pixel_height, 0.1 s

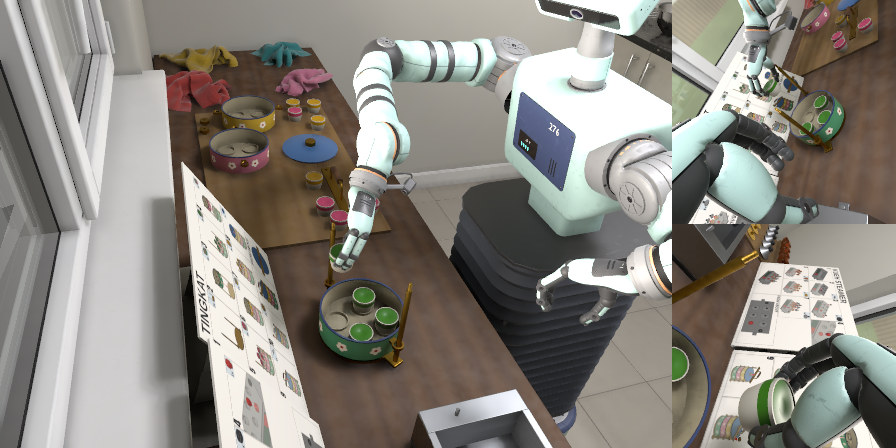R 46 602 670, -35 93 -10, -9 -14 -99, 38, tips 12 11 104, 18 62 105, 3 62 105. L 346 523 490, -7 100 4, 86 9 -50, 38, tips 13 -14 104, 18 -65 105, 4 -65 105. Base. Camera 796, 3 62 78, 100 -5 0

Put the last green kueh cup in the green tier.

R341277139499500500486t501512499i500493499m500496499 L567308274500500500501t500500500i500500500m500500500 B500500500
